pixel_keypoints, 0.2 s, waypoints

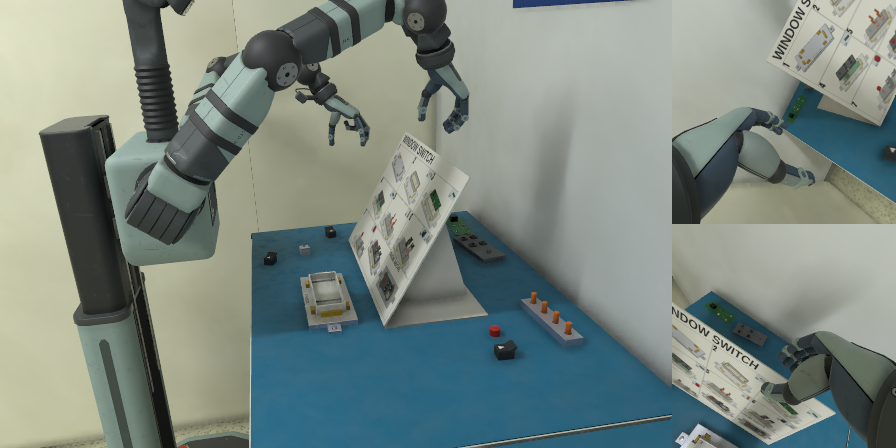R 184 -193 1011, -29 76 58, 96 23 19, 37, tips 13 15 104, 18 64 105, 3 64 105, -10 64 102. L 29 -210 1392, 5 93 36, -98 -3 21, 68, tips 13 1 105, 20 -80 106, 6 -79 105, -8 -34 55. Base. Camera 517, -6 -94 -35

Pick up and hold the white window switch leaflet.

R634264538588334542616350545t500500500i500500500m500500500r500500500 L508304500493376501529375500t500501500i500500500r500500500 B500500500
